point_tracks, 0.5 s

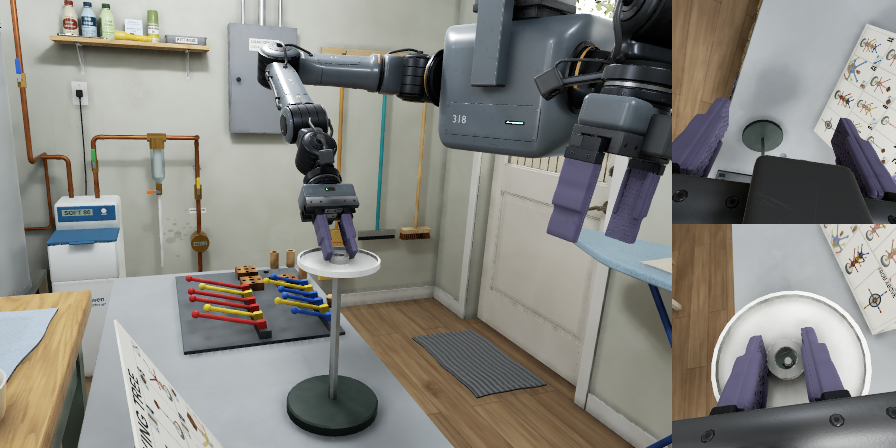R 6 43 845, 21 84 -50, -94 4 -33, 31. L 258 4 502, -19 95 23, -83 -3 -55, 94. Base. Camera 550, 4 -97 -24
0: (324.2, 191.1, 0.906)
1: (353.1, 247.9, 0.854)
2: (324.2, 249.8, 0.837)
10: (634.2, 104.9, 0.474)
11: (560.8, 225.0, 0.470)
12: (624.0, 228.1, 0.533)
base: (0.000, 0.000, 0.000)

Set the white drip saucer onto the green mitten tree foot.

0: (324.1, 197.7, 0.909)
1: (344.3, 255.3, 0.852)
2: (332.8, 256.1, 0.846)
10: (634.1, 105.1, 0.474)
11: (560.7, 225.1, 0.471)
12: (623.9, 228.3, 0.534)
